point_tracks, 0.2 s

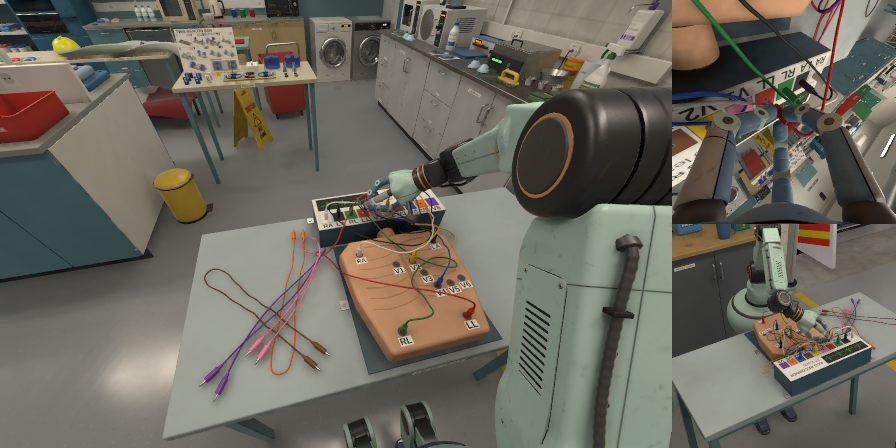R 92 -60 697, -71 30 64, -64 -66 -40, 10, tips 0 -18 147, 11 1 145, -11 1 146. Base. Head -13 46. Camera 587, 0 -70 -72
0: (406.4, 184.3, 0.620)
1: (371.1, 205.1, 0.703)
2: (364.8, 197.6, 0.691)
3: (0.000, -0.018, 0.147)
4: (0.011, 0.001, 0.145)
5: (-0.011, 0.001, 0.146)
base: (0.000, 0.000, 0.000)
head: (-0.225, 0.799)

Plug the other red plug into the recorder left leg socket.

0: (405.5, 184.3, 0.622)
1: (369.7, 204.2, 0.703)
2: (365.4, 199.3, 0.695)
3: (0.000, -0.019, 0.146)
4: (-0.006, -0.001, 0.137)
5: (0.006, -0.001, 0.138)
head: (-0.223, 0.799)
